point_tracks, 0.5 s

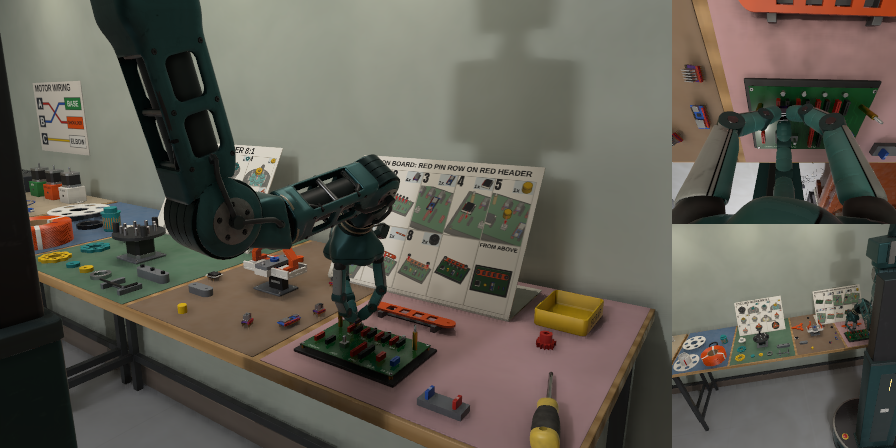R 33 148 912, 4 97 25, 40 21 -89, 8, tips 0 -13 152, 10 6 153, -10 6 152. Base. Camera 414, -2 -97 -24
0: (352.5, 242.1, 0.883)
1: (351.0, 307.1, 0.925)
2: (358.1, 312.9, 0.900)
3: (0.000, -0.013, 0.152)
4: (0.010, 0.006, 0.153)
5: (-0.010, 0.006, 0.152)
base: (0.000, 0.000, 0.000)

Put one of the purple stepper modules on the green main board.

0: (352.3, 246.3, 0.885)
1: (351.8, 311.8, 0.923)
2: (356.9, 316.0, 0.905)
3: (0.000, -0.004, 0.147)
4: (0.000, -0.003, 0.146)
5: (-0.002, 0.001, 0.148)
